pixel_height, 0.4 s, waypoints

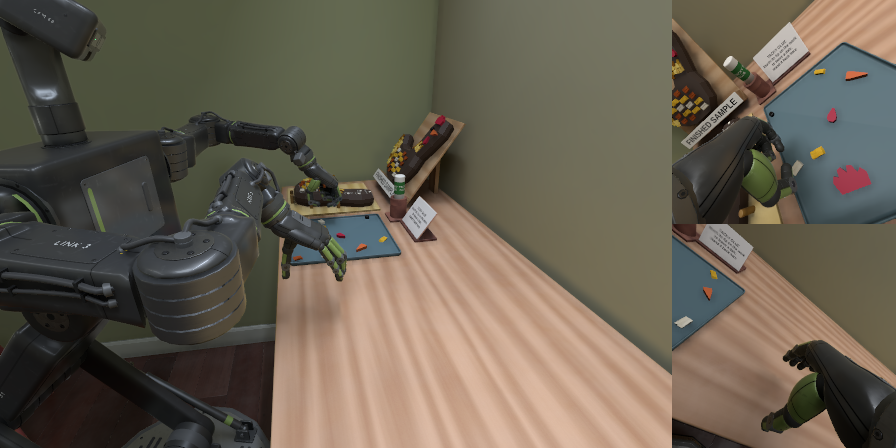R -62 374 607, -1 100 0, 100 1 7, 88, tips 15 -5 124, 21 98 125, 4 98 126, -12 99 122, -28 99 105. L -56 402 1020, -14 99 0, -98 -14 -13, 9, tips 18 -30 106, 18 -64 108, 6 -43 74, -10 -40 65, -22 -39 59. Base. Camera 461, -2 41 91, 100 4 0

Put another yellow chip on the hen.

R311270087t500500500i500500500m500501499r500500500l500501500 L322213055500500500501t500500500i499500500m500500500r500500500l500500500 B500500500
